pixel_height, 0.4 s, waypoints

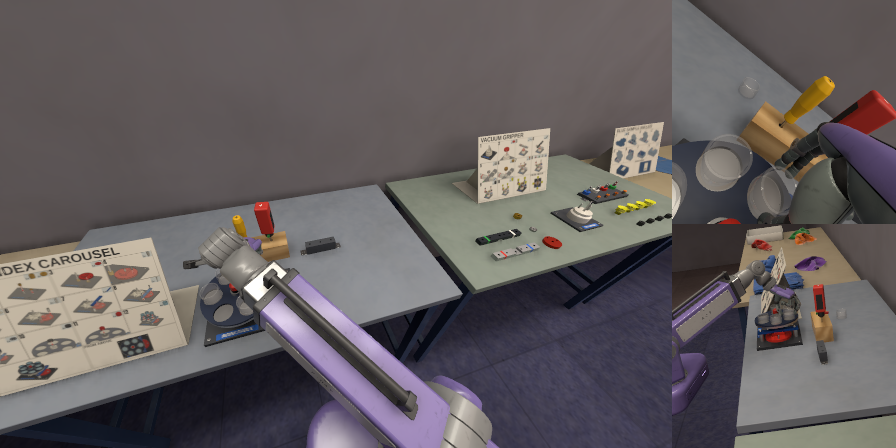R -261 535 408, 0 100 0, -18 0 98, 46, tips 15 14 122, 24 75 123, 6 75 123, -8 29 69, -18 31 60. Base. Camera 644, 0 67 74, 100 0 0

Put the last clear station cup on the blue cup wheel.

R244260134500500500514t500496500i500509500m500509500r499502508l500501508
